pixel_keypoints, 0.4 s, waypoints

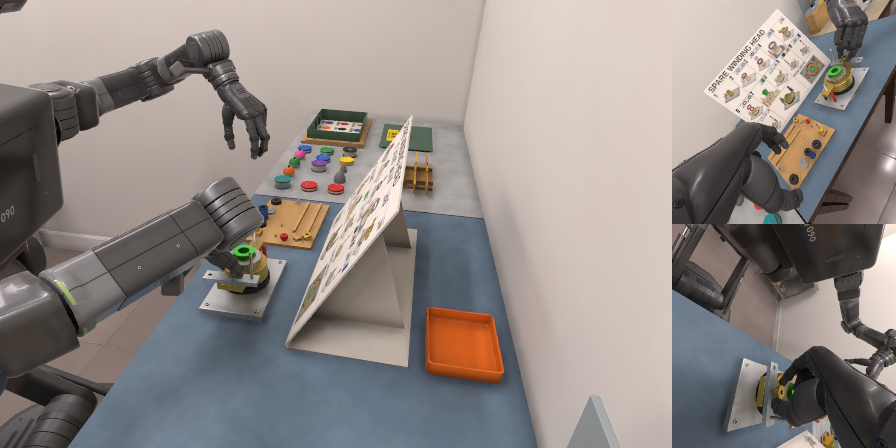R -176 73 761, 25 56 79, -80 -34 50, 9, tips 15 30 125, 16 64 125, 6 43 73, -10 40 65, -21 39 59. L -205 -170 1028, -3 87 50, -82 -31 48, 61, tips 15 -9 124, 24 -85 126, 6 -85 125, -10 -40 66, -21 -40 59. Base. Camera 533, 3 -87 -50

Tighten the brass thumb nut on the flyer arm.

R358504502402570500387559503t500499500i500501500m500500501l500500500 L404304501395379500421391500t500500500i500500500m500500500r500500499l499500499 B499500500
